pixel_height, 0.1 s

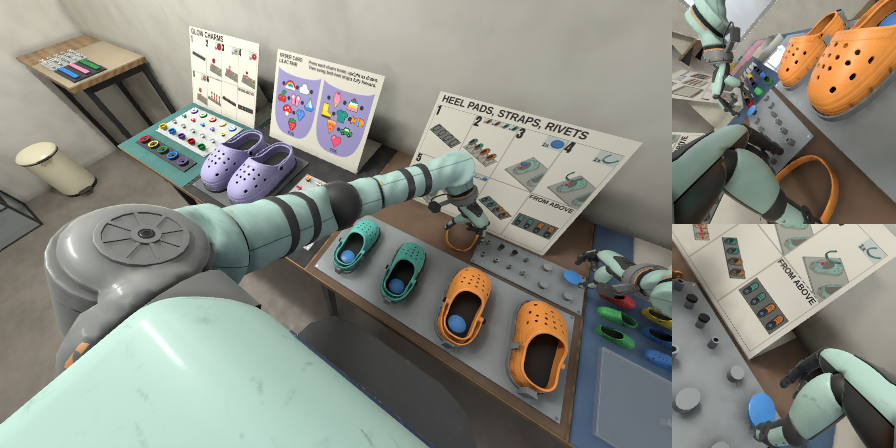R 556 556 214, 2 100 7, 33 -7 94, 30, tips 12 10 105, 13 68 106, 6 37 62. L 318 560 330, 0 100 0, -84 0 55, 53, tips 12 6 105, 13 -84 105, 6 -37 62. Base. Camera 594, -4 83 56, 100 5 0

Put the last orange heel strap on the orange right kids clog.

R575275023500500500501t500500500i500500500m500500500 L460236017500502499499i500501500m500500500
